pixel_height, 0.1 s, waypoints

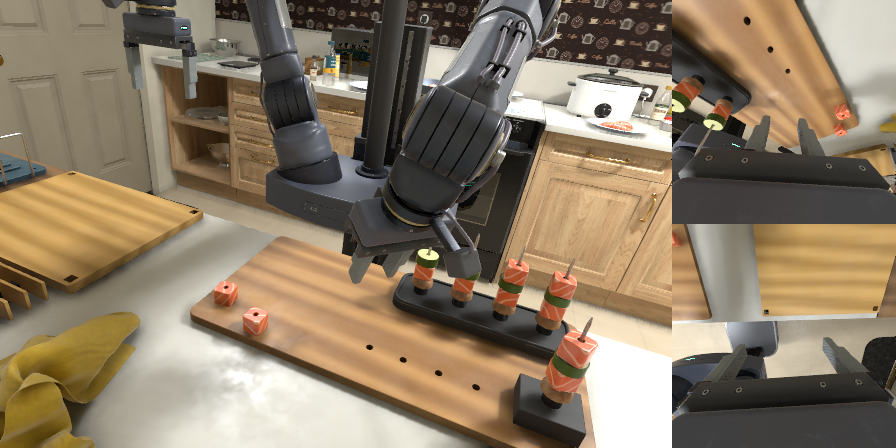R -311 160 800, 0 100 0, -94 0 34, 110. L 76 294 442, -16 91 38, -92 0 -39, 39. Base. Camera 421, 4 46 88, 100 -9 0

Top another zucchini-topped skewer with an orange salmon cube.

R162086261 L320280103500474500500 B500500500
